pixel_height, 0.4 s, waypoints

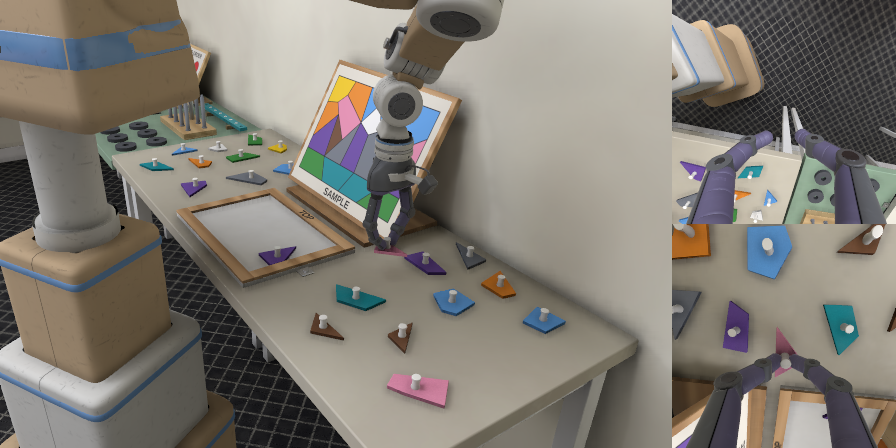R 96 459 853, 0 100 0, -79 0 -61, 6, tips 0 -10 146, 0 12 147. L -649 356 1247, 0 100 0, -74 0 67, 25, tips 0 21 146, 0 -21 146. Base. Camera 528, 1 45 89, 100 -2 0

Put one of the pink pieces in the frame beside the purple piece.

R362229079499551500494t500504498i500493498 L035105171i500500500 B500500500
